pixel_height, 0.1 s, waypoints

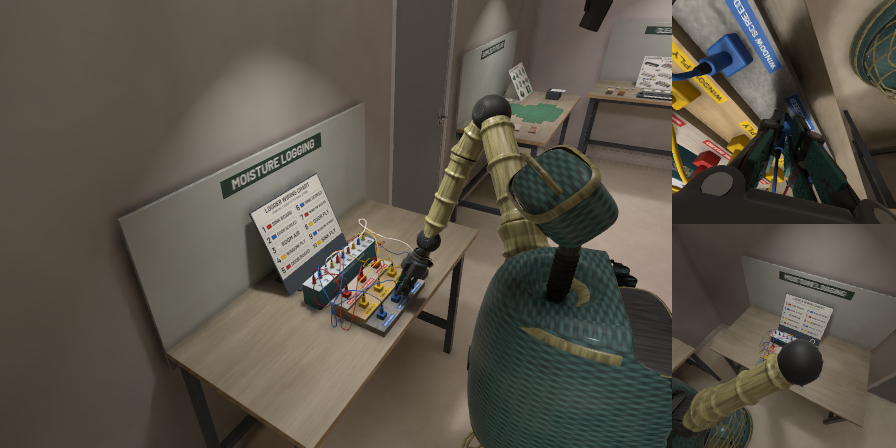R 205 1086 1290, -39 92 -7, 18 0 -98, 11. Base. Camera 1166, -2 52 86, 100 5 0

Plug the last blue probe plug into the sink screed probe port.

R401290072499501498489 B500500500
